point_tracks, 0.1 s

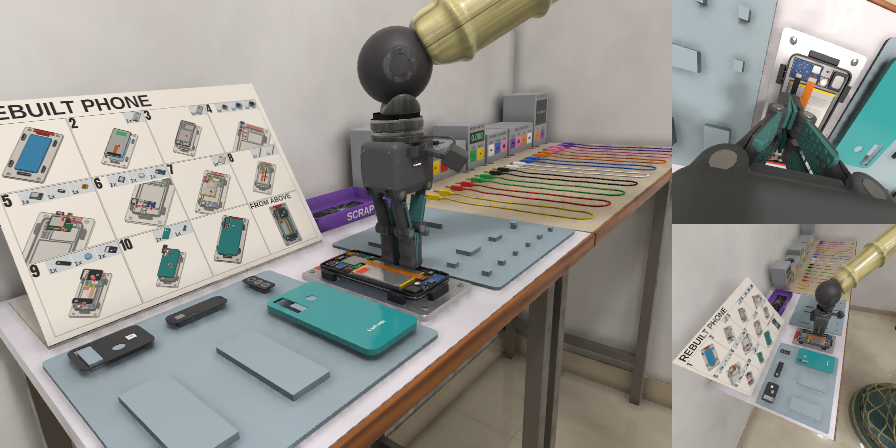R 85 37 611, 7 95 29, -70 26 -67, 0. Camera 1140, -7 -95 -29
0: (397.0, 160.0, 0.576)
1: (404.9, 249.1, 0.618)
2: (395.6, 253.7, 0.604)

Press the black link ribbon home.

0: (397.4, 167.2, 0.579)
1: (405.2, 255.4, 0.620)
2: (396.0, 260.1, 0.607)
